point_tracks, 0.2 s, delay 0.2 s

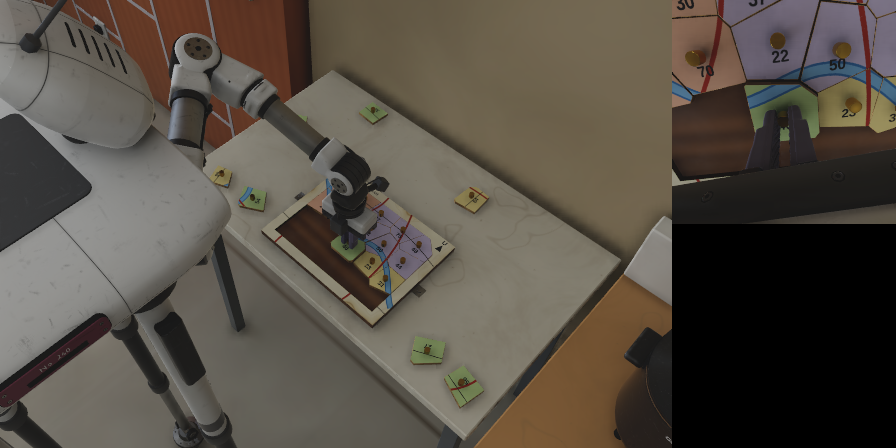R 29 36 1439, 2 59 81, 77 51 -38, 11. Base. Camera 1223, -1 -59 -81
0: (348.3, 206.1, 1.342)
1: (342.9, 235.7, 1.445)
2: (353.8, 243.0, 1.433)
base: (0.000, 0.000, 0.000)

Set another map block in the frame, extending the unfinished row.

0: (349.2, 207.3, 1.348)
1: (345.6, 237.9, 1.450)
2: (352.8, 242.7, 1.442)
